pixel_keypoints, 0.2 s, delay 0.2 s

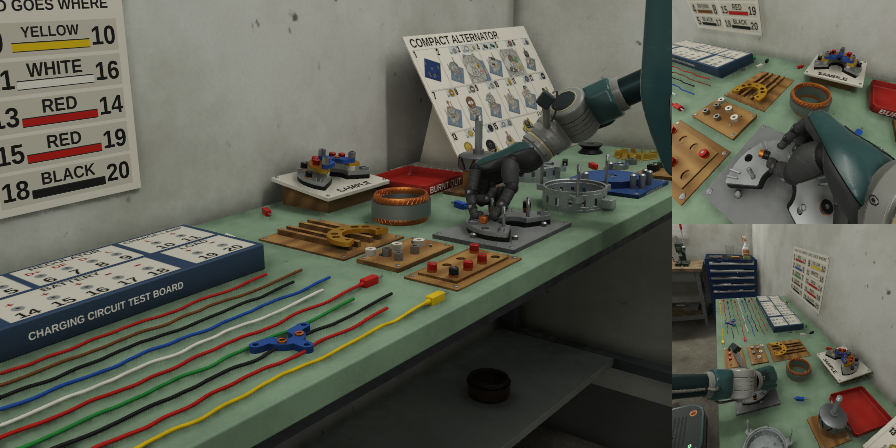R 245 -17 1324, -27 93 -26, -86 -11 50, 10, tips 24 28 124, 17 62 126, 6 44 74, -10 40 66, -21 39 59. Base. Camera 368, -4 -96 -27

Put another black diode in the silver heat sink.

R663400500654500502643499498t491505500i499498499m500500500r500500500l500500500 B500500500
